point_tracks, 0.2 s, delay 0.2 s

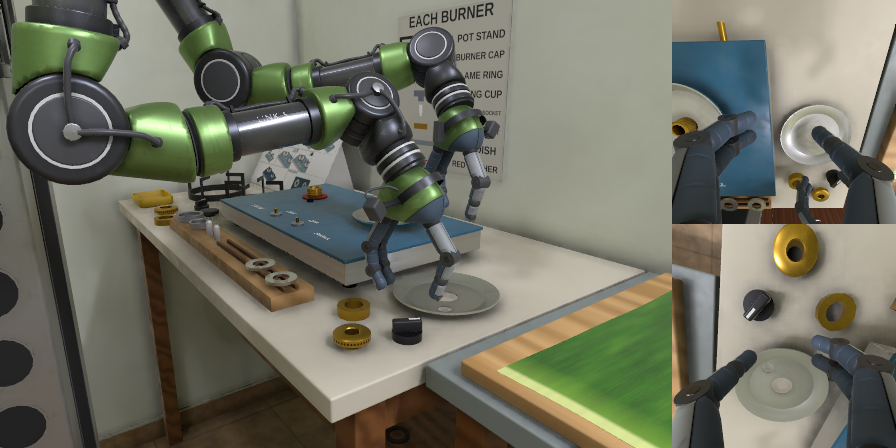R 98 77 674, 3 96 26, -79 -14 60, 60, tips 0 -39 145, 12 38 147, -12 38 147. L 189 -32 807, 1 96 27, 44 24 -86, 61, tips 0 40 146, 12 -38 147, -12 -38 147. Base. Camera 1131, -3 -96 -27
0: (409.6, 192.7, 0.643)
1: (435.6, 287.3, 0.650)
2: (383.4, 274.8, 0.698)
3: (0.000, -0.039, 0.145)
4: (0.012, 0.038, 0.147)
5: (-0.012, 0.038, 0.147)
10: (457.1, 127.0, 0.775)
11: (470.2, 208.5, 0.773)
12: (437.6, 198.2, 0.842)
13: (0.000, 0.040, 0.146)
14: (0.012, -0.038, 0.147)
15: (-0.012, -0.038, 0.147)
base: (0.000, 0.000, 0.000)

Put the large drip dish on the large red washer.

0: (410.0, 192.9, 0.643)
1: (436.0, 287.6, 0.650)
2: (383.6, 275.0, 0.698)
3: (0.000, -0.039, 0.146)
10: (482.3, 172.3, 0.750)
11: (499.8, 255.8, 0.749)
12: (458.7, 242.8, 0.814)
14: (0.012, -0.039, 0.147)
15: (-0.012, -0.037, 0.147)
